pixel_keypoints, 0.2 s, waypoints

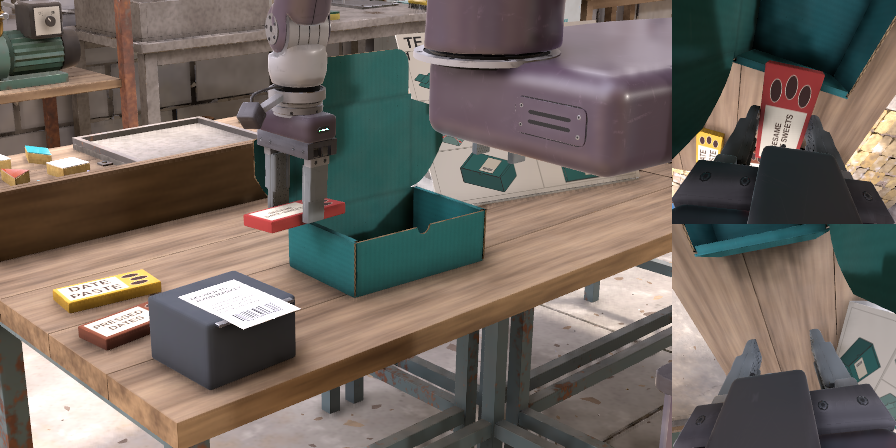R 240 -110 1502, 1 95 32, -62 -25 74, 60. L -51 -23 1286, -3 95 33, 69 25 -68, 56. Base. Camera 493, 0 -95 -31

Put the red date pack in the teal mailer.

R664267500 L497325527514470527479451526 B500500500
